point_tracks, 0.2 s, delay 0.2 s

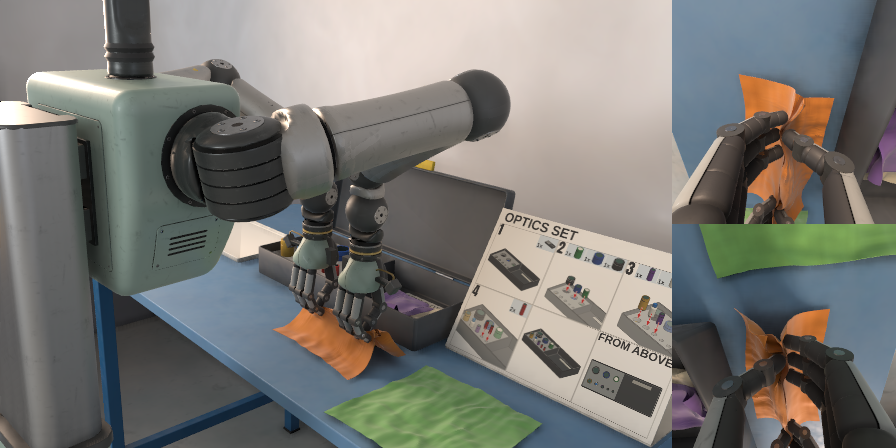R 50 199 1309, -2 95 30, -78 17 -61, 0, tips 0 -7 142, 23 7 145, 0 10 146, -23 7 145. L -40 163 1417, -2 96 29, 77 -17 61, 0, tips 0 7 143, 23 -5 145, 0 -11 147, -23 -6 145. Base. Camera 647, 2 -95 -30
0: (363.7, 268.8, 1.273)
1: (365.3, 326.9, 1.315)
2: (357.3, 329.7, 1.303)
3: (0.000, -0.007, 0.142)
4: (0.023, 0.007, 0.145)
5: (0.000, 0.010, 0.146)
6: (-0.023, 0.007, 0.145)
10: (316.2, 247.5, 1.382)
11: (319.2, 301.9, 1.424)
12: (311.4, 304.2, 1.411)
13: (0.000, 0.007, 0.143)
14: (0.023, -0.005, 0.145)
15: (0.000, -0.011, 0.147)
16: (-0.023, -0.006, 0.145)
base: (0.000, 0.000, 0.000)

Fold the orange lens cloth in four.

0: (367.3, 251.0, 1.267)
1: (368.8, 310.0, 1.309)
2: (360.8, 312.6, 1.296)
3: (0.000, -0.003, 0.140)
4: (0.023, 0.005, 0.144)
5: (0.000, 0.005, 0.144)
6: (-0.023, 0.006, 0.145)
10: (319.4, 231.0, 1.377)
11: (322.2, 286.1, 1.418)
12: (314.5, 288.3, 1.406)
13: (0.000, 0.001, 0.140)
14: (0.023, -0.004, 0.144)
15: (0.000, -0.003, 0.144)
16: (-0.023, -0.003, 0.144)
